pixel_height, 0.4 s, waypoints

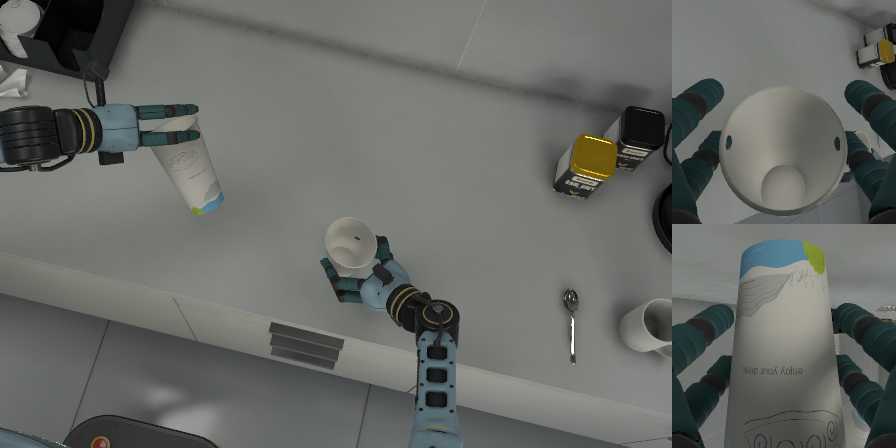R 104 1185 378, -58 48 66, -75 0 -66, 58, tips 19 -37 131, 19 37 131, -19 38 131, -19 -38 131. L -176 977 515, 69 59 42, 72 -63 -30, 71, tips 19 43 131, 19 -43 131, -19 -43 131, -19 42 131. Camera 1283, 7 94 35, 100 -7 0

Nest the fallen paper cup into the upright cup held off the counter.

R329254101500481500501t500500500i500500500m500494500r500506500 L217146331535544501501t500500500i500500500m500507499r500494500
